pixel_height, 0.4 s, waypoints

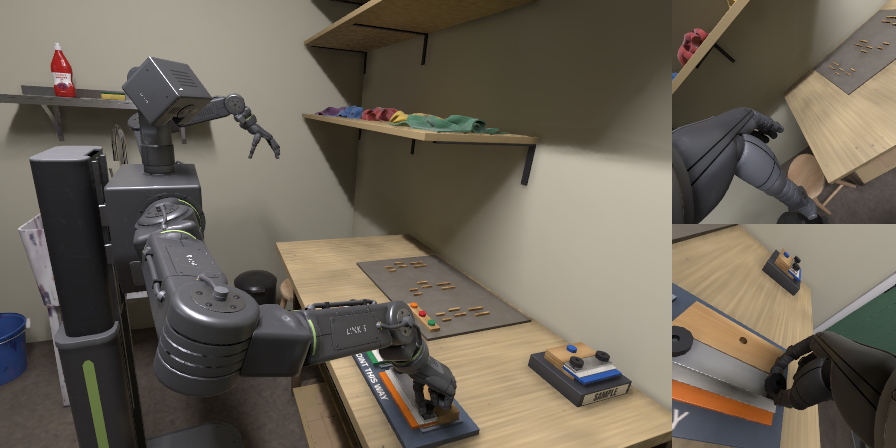R 197 502 513, 0 100 -1, 100 0 5, 6, tips 3 26 105, 23 50 106, 6 37 61, -8 34 54, -18 33 49. L -253 187 1323, 0 100 0, -92 0 -39, 81, tips 13 10 103, 18 -89 104, 3 -90 105, -11 -90 102, -24 -88 86. Base. Camera 559, 2 31 95, 100 -6 0

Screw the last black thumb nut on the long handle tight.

R428404057500500500494t513511496i493489495m500500500r500500500l500500500 L263155372500500500500 B500500500
